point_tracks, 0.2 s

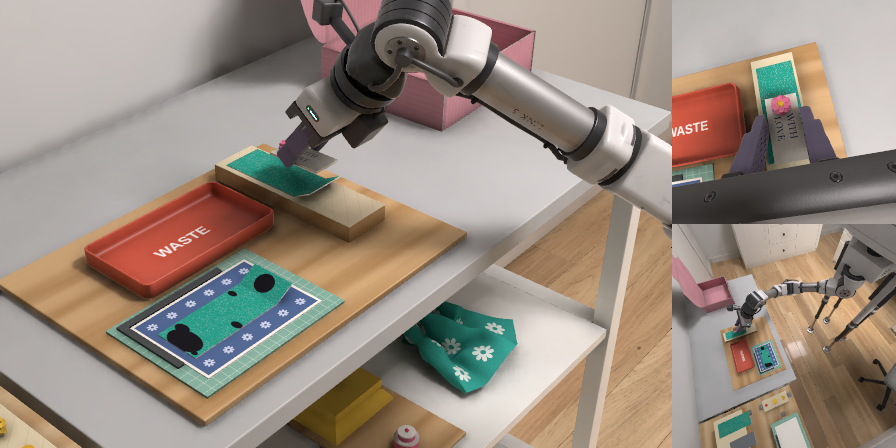R -35 -83 1133, -47 43 77, 66 -41 63, 33. Camera 617, 0 -84 -54
0: (356.2, 86.2, 1.041)
1: (284.9, 154.7, 1.116)
2: (318.7, 136.8, 1.150)

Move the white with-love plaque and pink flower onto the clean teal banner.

0: (343.4, 90.9, 1.052)
1: (274.7, 158.0, 1.128)
2: (306.6, 141.1, 1.160)
